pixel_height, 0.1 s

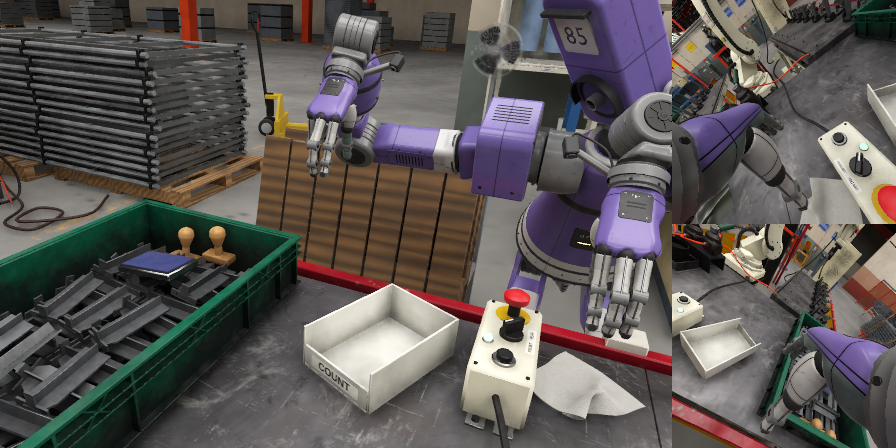R 7 237 816, 0 100 0, -41 0 -91, 96, tips 15 -11 123, 24 104 125, 6 105 125, -10 40 67. L 337 313 521, 0 100 0, 41 0 91, 96, tips 15 12 123, 21 -106 124, 4 -106 125, -13 -107 122. Camera 504, 2 40 92, 100 -4 0

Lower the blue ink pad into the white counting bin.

R316165259499500502479t500522504i499487503m500488501r500500497 L600298191500500500500
